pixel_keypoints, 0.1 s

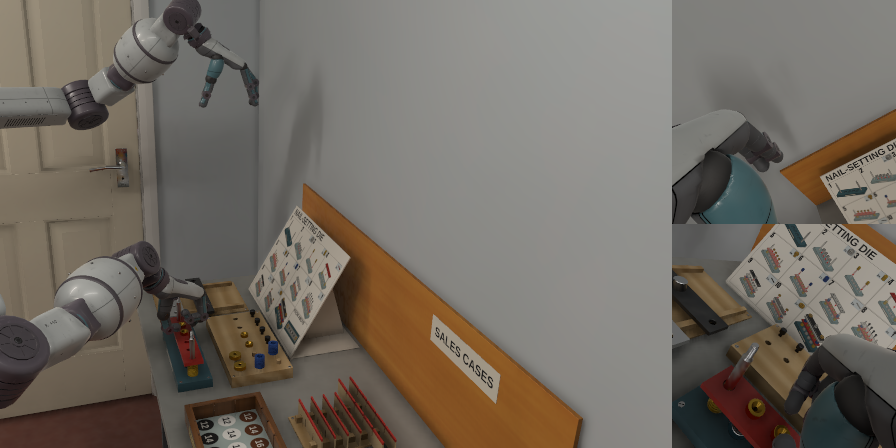R -371 261 1625, 0 93 37, 78 -23 59, 12, tips 24 35 133, 26 81 136, 9 55 92. L -293 -339 1798, -5 94 34, -89 11 -44, 119, tips 22 14 152, 30 -130 154, 6 -130 154. Base. Camera 888, 5 -94 -34

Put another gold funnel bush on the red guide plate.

R357584506353652504368644507t500499500i500500500m500500500 L393248500 B500500500
